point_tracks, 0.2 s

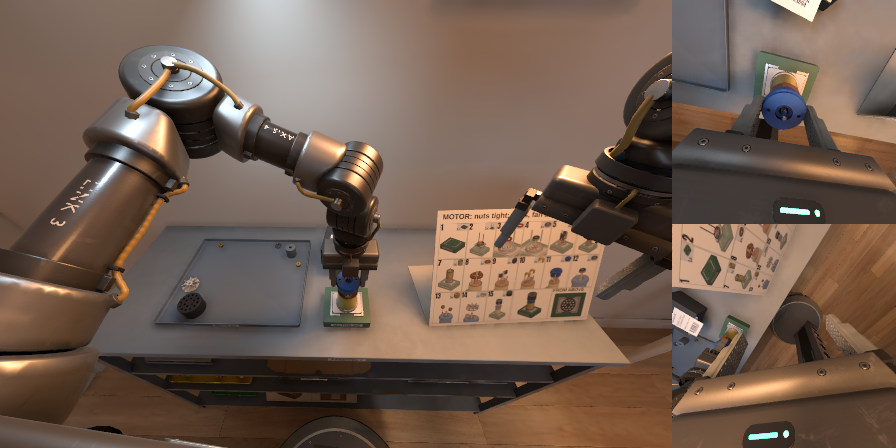R 299 52 313, 0 74 68, 70 48 -53, 110. L 28 133 525, 0 74 68, 100 2 -1, 57. Base. Camera 589, 0 -74 -67
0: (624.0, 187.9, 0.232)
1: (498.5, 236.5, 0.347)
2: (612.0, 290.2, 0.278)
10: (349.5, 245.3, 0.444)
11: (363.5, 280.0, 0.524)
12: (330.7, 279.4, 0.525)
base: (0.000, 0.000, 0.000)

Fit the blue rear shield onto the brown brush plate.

0: (623.6, 187.8, 0.232)
1: (498.4, 236.4, 0.347)
2: (611.7, 290.1, 0.279)
10: (349.4, 247.4, 0.448)
11: (361.3, 281.4, 0.529)
12: (332.9, 280.9, 0.529)
